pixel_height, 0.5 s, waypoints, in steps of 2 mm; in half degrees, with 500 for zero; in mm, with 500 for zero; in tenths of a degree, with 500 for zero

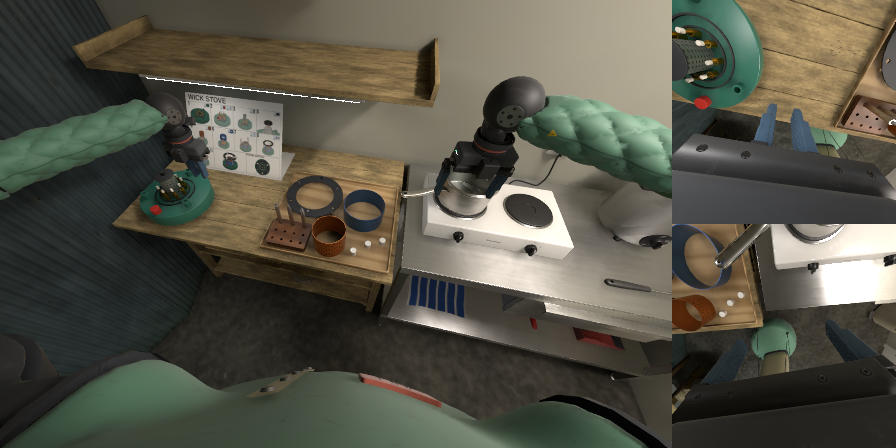R 305 431 424, 0 100 0, 100 0 -9, 110. L -439 551 621, 0 100 0, 97 0 -23, 22. Base. Camera 1556, 0 80 60, 100 0 0

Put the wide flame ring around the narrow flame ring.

R463190562500500500500 L255192492500500500500 B500500500
